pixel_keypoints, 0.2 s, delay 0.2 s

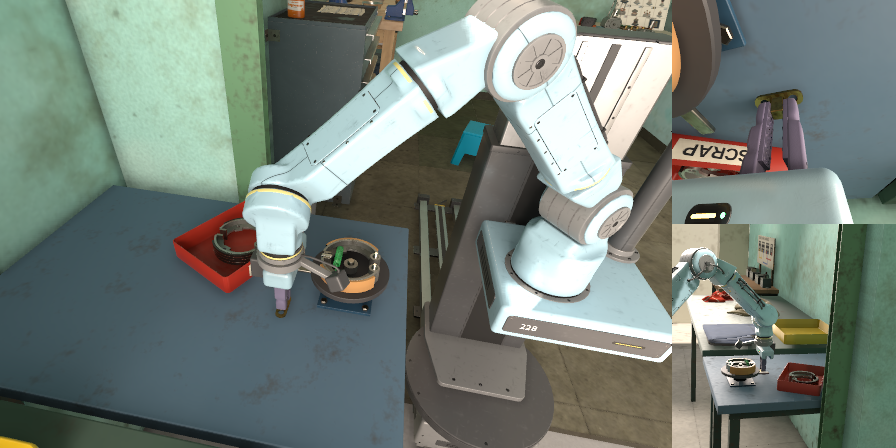R -87 123 606, -7 79 60, -16 59 -79, 10. Camera 1273, 6 -79 -61

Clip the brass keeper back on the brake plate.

R463471440464560442461574454
